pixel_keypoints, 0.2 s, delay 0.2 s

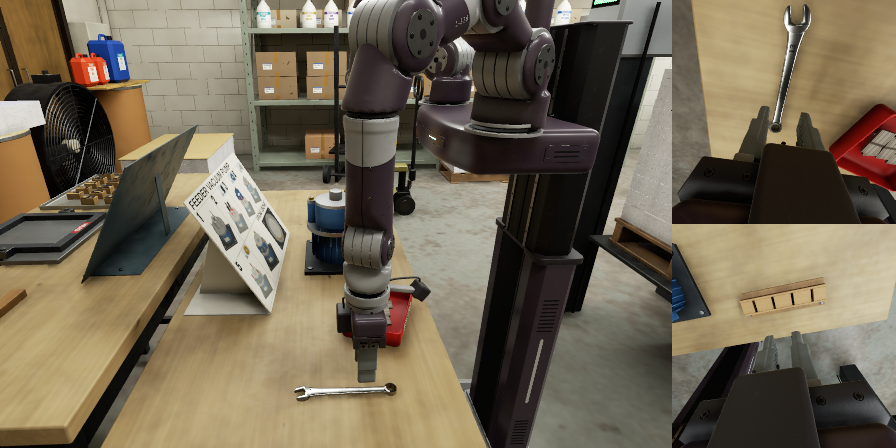R 68 -241 1313, 0 92 40, -3 -40 92, 20. L 48 233 662, 1 91 40, -5 -40 91, 36. Base. Camera 534, -1 -92 -40

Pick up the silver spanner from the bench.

R520334500520392500519388500 L518642511517711510519749511 B500500500
